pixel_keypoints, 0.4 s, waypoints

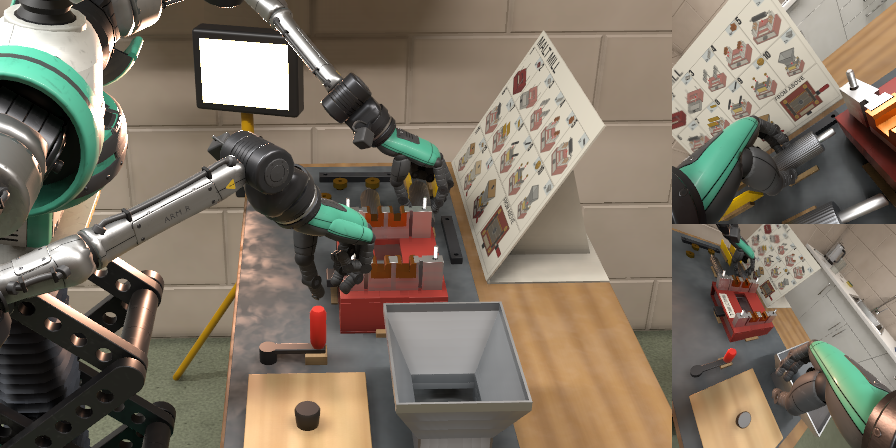R -8 71 1219, -1 87 49, 80 -29 52, 18, tips 15 31 124, 23 63 125, 6 64 125, -10 40 66, -21 39 60. L 142 -33 1697, 11 87 49, -99 11 3, 26, tips 15 -25 124, 24 -66 125, 6 -67 125, -10 -41 57, -22 -41 52. Base. Camera 858, 0 -87 -49

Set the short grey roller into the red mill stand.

R492453499478596499506579500t500501500r500500500l499500500 L580284460576391462596387462t503469489i497517494m499514494r500498499l500500499 B500500500
